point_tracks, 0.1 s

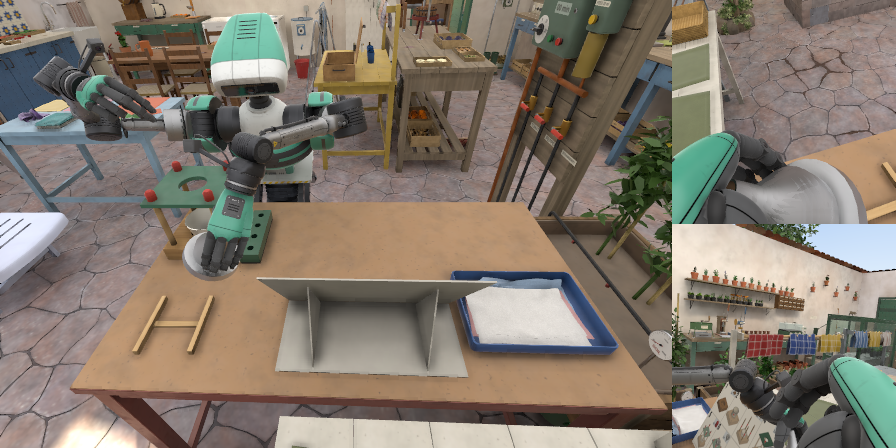R -396 -230 665, 78 49 39, 43 4 -90, 23, tips 15 28 124, 24 67 125, 6 67 125, -10 40 66, -22 39 59. L -251 50 652, -41 63 66, -2 -73 69, 72, tips 15 -2 125, 21 -89 126, 4 -89 125, -12 -84 122, -28 -86 109. Base. Camera 696, -3 -77 -63
0: (84.4, 74.9, 0.618)
1: (147.7, 116.1, 0.684)
2: (145.4, 110.4, 0.645)
3: (0.015, 0.028, 0.124)
4: (0.024, 0.067, 0.125)
5: (0.006, 0.067, 0.125)
6: (-0.010, 0.040, 0.066)
7: (-0.022, 0.039, 0.059)
10: (224.0, 208.8, 0.573)
11: (218.5, 230.8, 0.684)
12: (207.6, 265.6, 0.621)
13: (0.015, -0.002, 0.125)
14: (0.021, -0.089, 0.126)
15: (0.004, -0.089, 0.125)
16: (-0.012, -0.084, 0.122)
17: (-0.028, -0.086, 0.109)
base: (0.000, 0.000, 0.000)

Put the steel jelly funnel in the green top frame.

0: (85.9, 76.3, 0.621)
1: (148.8, 117.3, 0.688)
2: (146.6, 111.4, 0.647)
3: (0.015, 0.027, 0.124)
6: (-0.010, 0.040, 0.067)
7: (-0.021, 0.039, 0.059)
10: (229.7, 199.7, 0.575)
11: (215.5, 221.3, 0.677)
12: (206.6, 250.7, 0.626)
13: (0.015, -0.017, 0.125)
14: (0.021, -0.081, 0.126)
15: (0.005, -0.082, 0.124)
16: (-0.012, -0.084, 0.121)
17: (-0.027, -0.085, 0.109)
